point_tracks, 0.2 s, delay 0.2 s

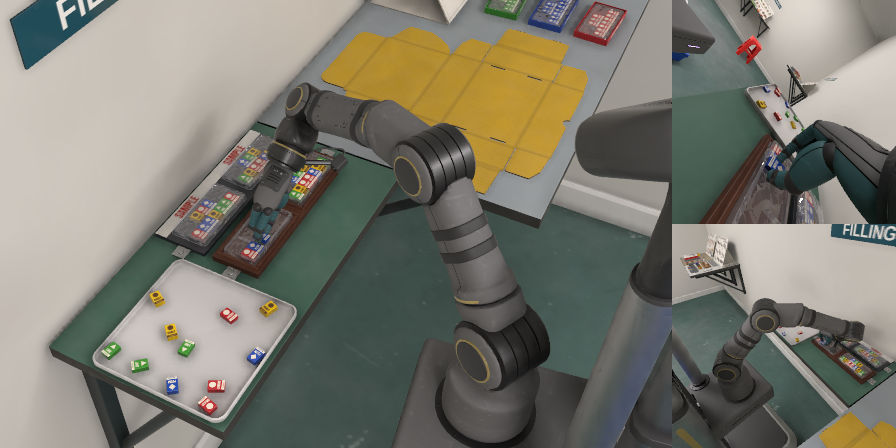R -119 15 1365, -25 77 59, -41 47 -78, 5, tips 13 27 104, 13 52 105, 6 37 56. Base. Camera 1829, 1 -69 -72
0: (276.4, 172.5, 1.295)
1: (264.8, 228.6, 1.375)
2: (257.5, 236.0, 1.356)
3: (0.013, 0.027, 0.104)
4: (0.013, 0.052, 0.105)
5: (0.006, 0.037, 0.056)
base: (0.000, 0.000, 0.000)

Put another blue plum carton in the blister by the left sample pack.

0: (273.4, 173.9, 1.297)
1: (263.1, 231.7, 1.375)
2: (257.1, 237.5, 1.359)
3: (0.013, 0.029, 0.104)
4: (0.013, 0.049, 0.104)
5: (0.005, 0.037, 0.056)
